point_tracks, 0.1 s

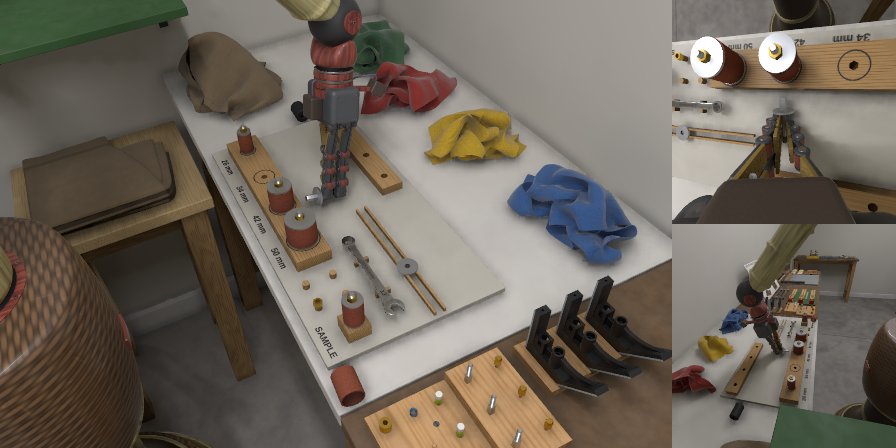R -9 -65 1037, -2 89 45, -47 -41 78, 6. Base. Camera 705, -7 -72 -69
0: (331.4, 118.2, 0.983)
1: (333.5, 188.1, 1.027)
2: (326.4, 182.6, 1.047)
base: (0.000, 0.000, 0.000)

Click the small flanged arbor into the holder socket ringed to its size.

0: (331.4, 116.5, 0.980)
1: (332.7, 186.0, 1.027)
2: (327.2, 181.8, 1.043)
